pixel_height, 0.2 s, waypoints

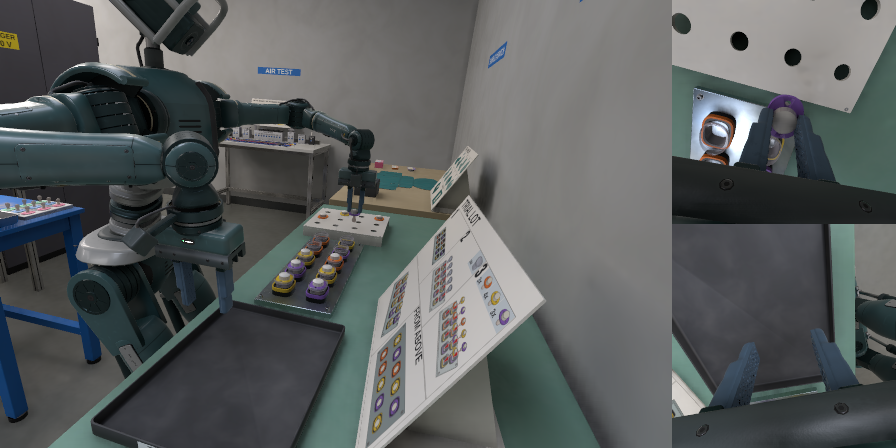R -170 283 467, 3 99 11, -97 0 24, 50. L 80 299 1075, 0 100 1, 98 0 -19, 22. Base. Camera 414, 2 31 95, 100 -7 0

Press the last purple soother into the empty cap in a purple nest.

R206298131 L346220110499504500490 B500500500
